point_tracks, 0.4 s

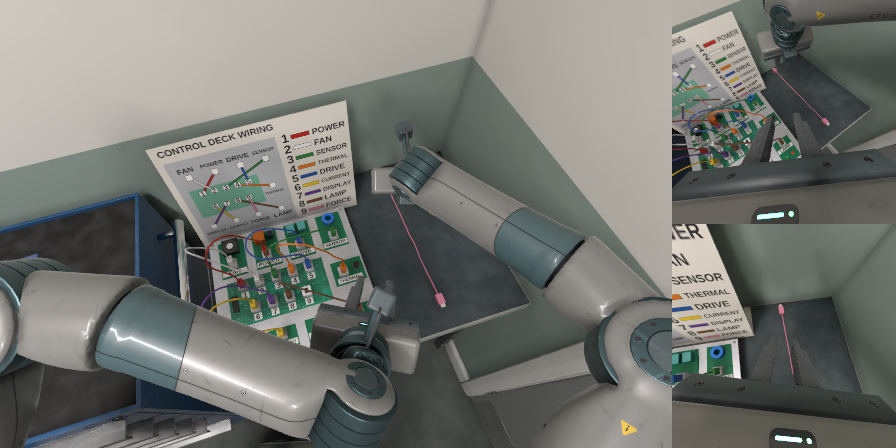R 139 -87 791, 5 -5 100, 100 -1 -5, 26. L 63 104 568, 19 -27 95, 98 15 -15, 36. Base. Camera 805, -5 -49 -87
0: (403.8, 180.8, 0.672)
1: (385.7, 185.0, 0.792)
2: (406.1, 184.7, 0.790)
10: (365.6, 326.8, 0.455)
11: (390.1, 289.7, 0.564)
12: (356.4, 283.5, 0.573)
base: (0.000, 0.000, 0.000)

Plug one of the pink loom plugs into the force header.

0: (405.3, 175.3, 0.783)
1: (380.7, 170.1, 0.895)
2: (398.9, 165.9, 0.899)
10: (366.3, 322.7, 0.455)
11: (391.9, 286.7, 0.563)
12: (358.3, 279.9, 0.572)
